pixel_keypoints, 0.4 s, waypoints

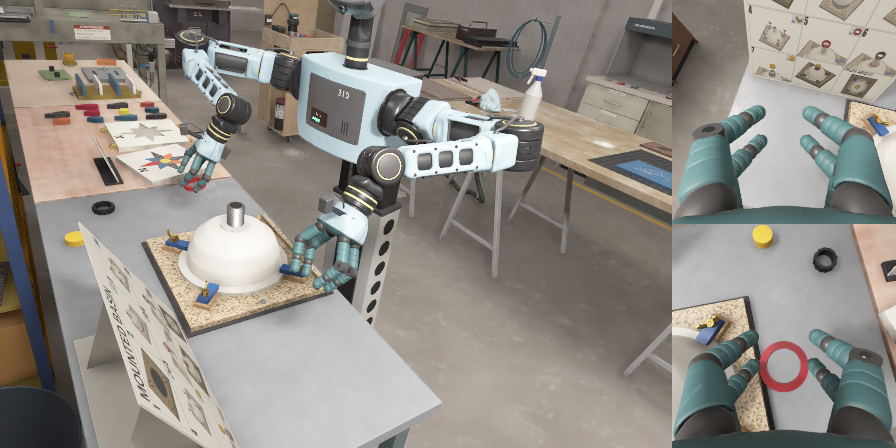R -387 -122 1247, -59 76 27, -35 -55 76, 52, tips 18 -34 131, 19 34 131, -19 35 131, -19 -36 131. L -39 88 803, -52 85 -2, -72 -43 55, 38, tips 18 27 131, 19 -27 131, -19 -27 131, -19 27 130. Base. Camera 712, 13 -86 -50

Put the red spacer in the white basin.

R399361413388438396368421389t500500500i500501500m500497499r500504500 L513486500466564498487587502t500500500i500500500m500500500r500500500 B500500500
